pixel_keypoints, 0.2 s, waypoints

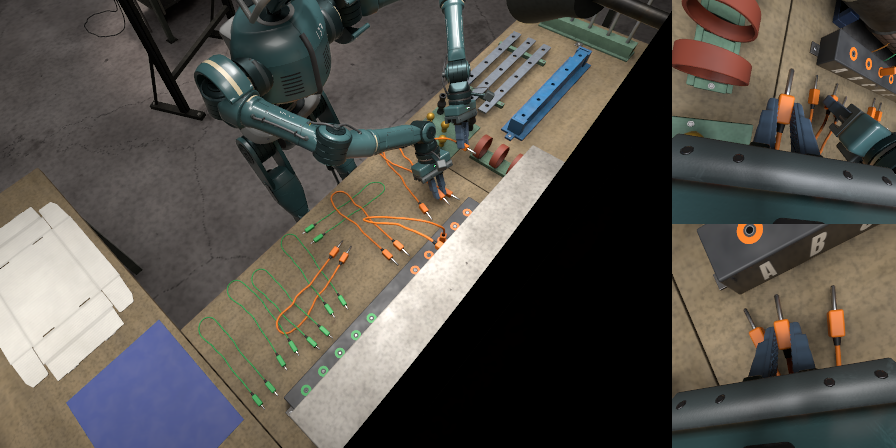R 314 -94 1296, 36 78 52, -83 52 -21, 15. L 387 -245 1302, 18 92 36, -67 38 -64, 15. Base. Camera 1134, -9 -50 -86

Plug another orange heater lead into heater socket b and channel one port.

R598389500612432503608439504 L622319500623380504627378496 B500500500
